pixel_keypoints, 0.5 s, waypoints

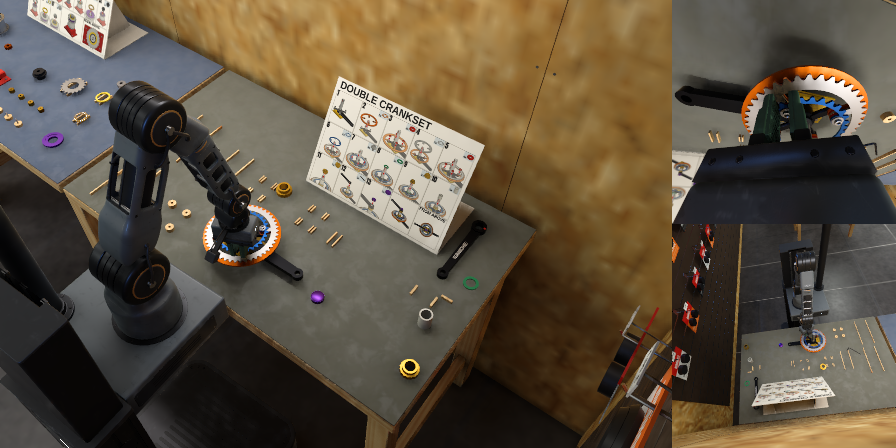R -230 58 1498, 0 63 78, -98 -17 14, 14. Base. Camera 1273, 0 -63 -78

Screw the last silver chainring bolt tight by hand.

R403485502413528507405538496 B500500500
